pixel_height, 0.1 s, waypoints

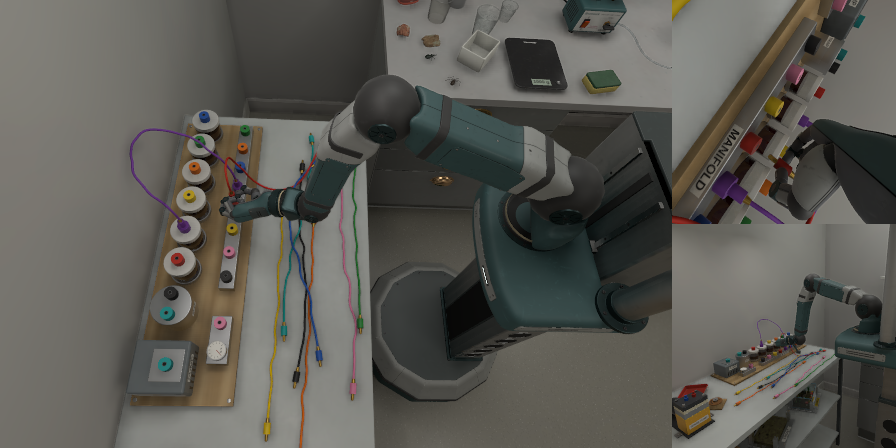R -210 894 511, -61 31 73, -75 5 -65, 1, tips 18 37 106, 18 60 108, 7 45 62. Base. Camera 994, 5 90 44, 100 -6 0

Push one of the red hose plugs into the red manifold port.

R230194091500500500499t501506497i501494497m500500500 B500500500
